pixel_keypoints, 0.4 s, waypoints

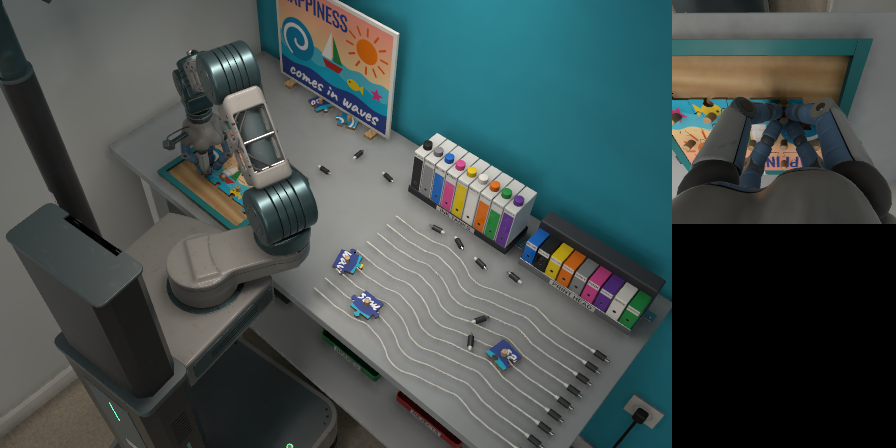R -313 -147 1715, 0 63 77, -3 -77 63, 13, tips 0 -16 157, 16 0 157, 0 16 157, -16 0 157. Base. Camera 1270, 1 -63 -77

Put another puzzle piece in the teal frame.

R367347492374415487375387499t500479500i522500500m500521500r479500500 B500500500
